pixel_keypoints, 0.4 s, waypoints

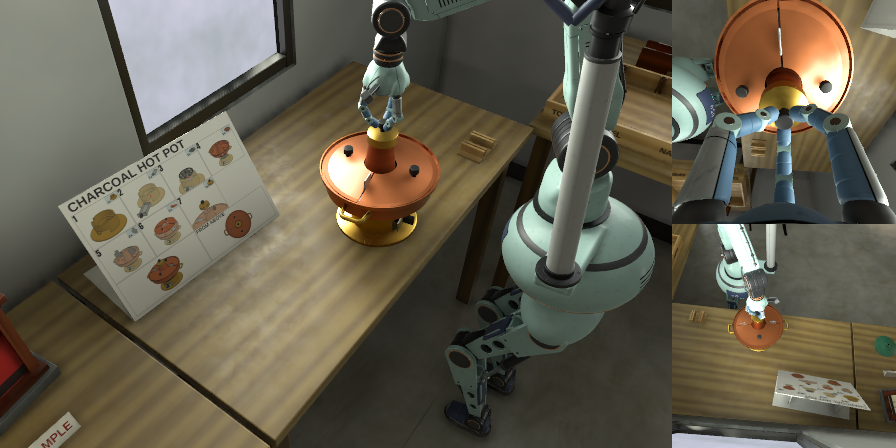R 103 -223 1277, 0 69 72, -51 -62 59, 16, tips 0 -15 146, 14 8 146, -15 9 146. Base. Camera 1888, 0 -70 -71

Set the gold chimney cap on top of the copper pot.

R550285510549359513542352506t500515492i480489488m520490488 B500500500
